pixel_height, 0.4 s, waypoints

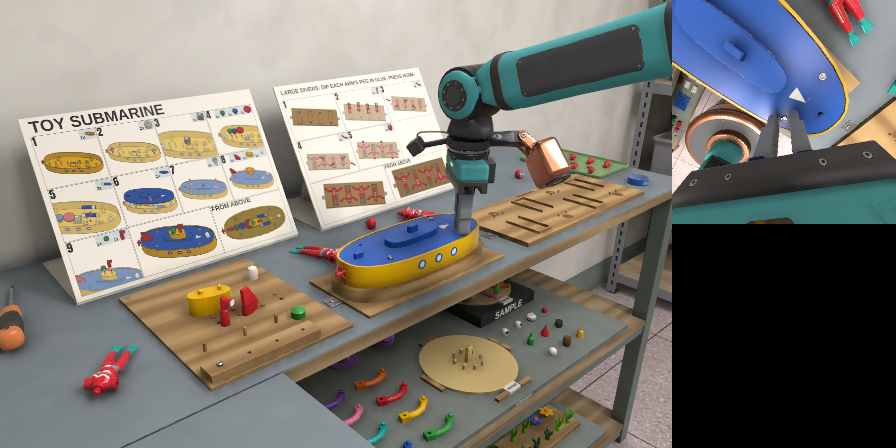R 213 392 961, 0 100 0, -2 0 100, 16. Base. Camera 460, 0 38 93, 100 1 0

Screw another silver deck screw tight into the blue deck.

R461223068500387500500 B500500500
